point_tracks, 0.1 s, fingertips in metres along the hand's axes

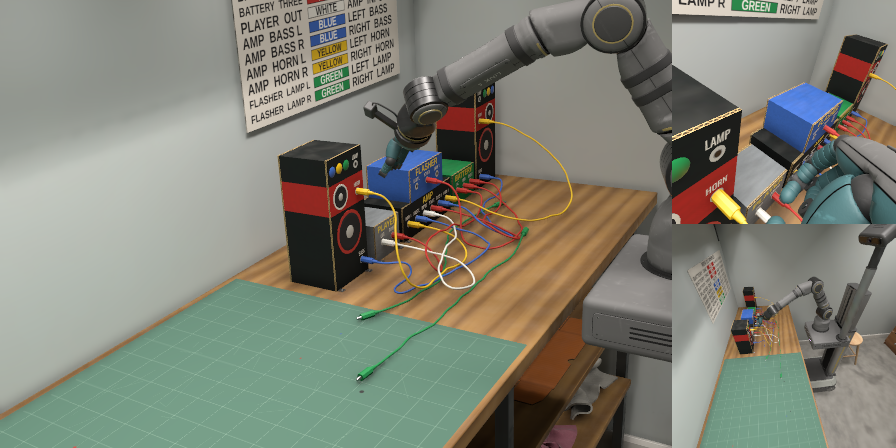R 89 -90 1501, -43 80 42, 33 -29 90, 6, tips 14 26 90, 15 53 92, 6 36 58. Base. Camera 664, -7 -93 -35
0: (413.8, 119.5, 1.451)
1: (381.1, 176.2, 1.490)
2: (385.0, 172.8, 1.513)
3 thumb: (0.014, 0.026, 0.090)
4 index: (0.015, 0.053, 0.092)
5 middle: (0.006, 0.036, 0.058)
base: (0.000, 0.000, 0.000)

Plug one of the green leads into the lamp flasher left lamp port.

0: (433.8, 115.3, 1.438)
1: (401.9, 174.9, 1.465)
2: (402.4, 171.3, 1.490)
5 middle: (0.006, 0.036, 0.061)
